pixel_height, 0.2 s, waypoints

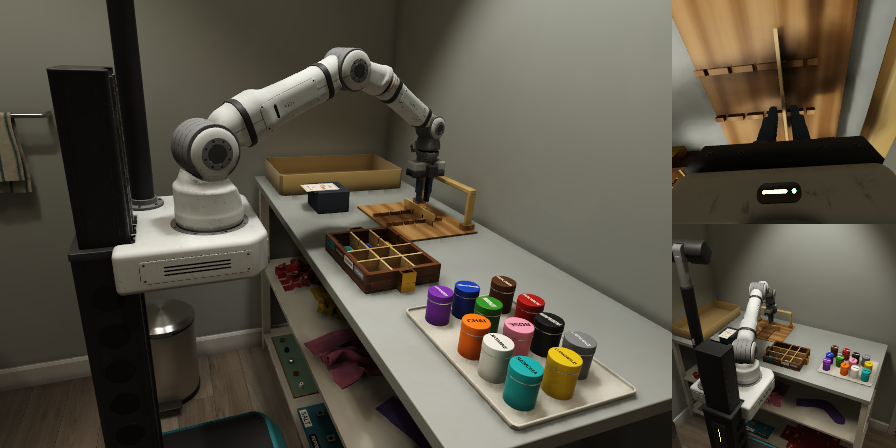R 293 418 1359, 1 100 0, 93 -1 37, 18. Base. Camera 497, 1 36 93, 100 -4 0

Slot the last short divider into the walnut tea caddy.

R420202059
